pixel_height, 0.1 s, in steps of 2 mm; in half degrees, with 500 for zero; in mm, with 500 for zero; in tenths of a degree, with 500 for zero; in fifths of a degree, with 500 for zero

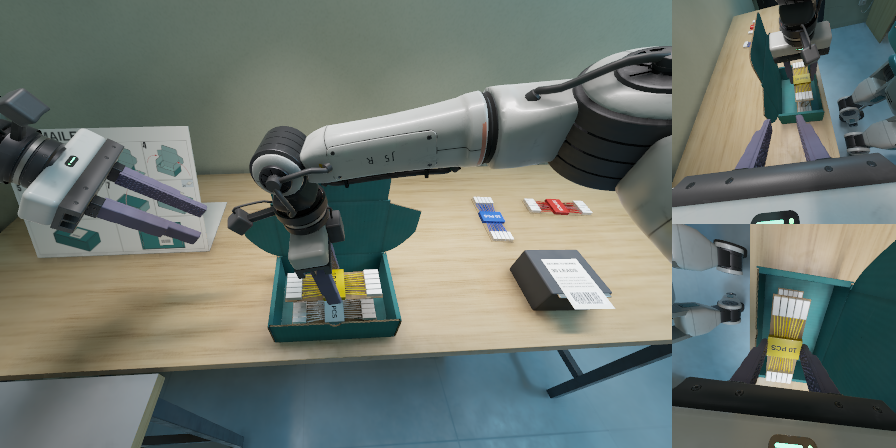R -6 417 259, 21 98 1, -5 0 100, 57. L -226 296 292, 69 71 15, 13 8 -99, 44. Base. Head 1 46. Camera 1315, 0 72 70, 100 0 0

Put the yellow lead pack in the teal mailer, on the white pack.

R332291430500500500498 L192221509 B500500500 E501500
